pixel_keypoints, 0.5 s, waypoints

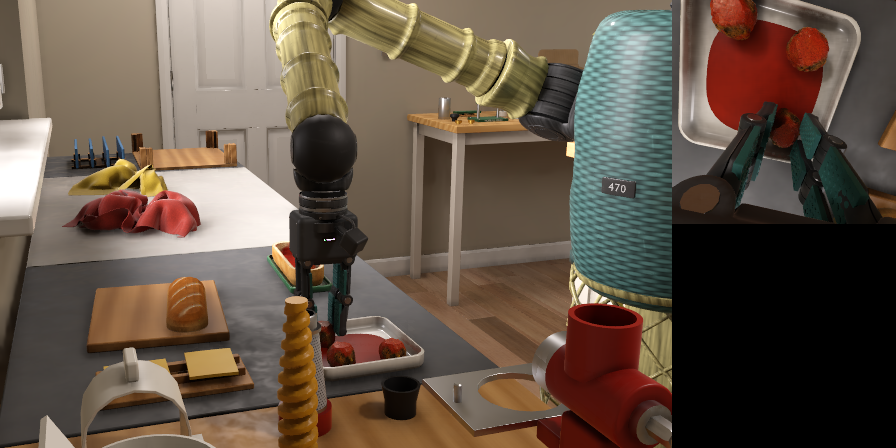R -18 127 1055, -1 97 24, -96 6 -29, 26. Base. Camera 420, 0 -97 -24

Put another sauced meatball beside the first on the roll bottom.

R486472498500600497471604498 B500500500
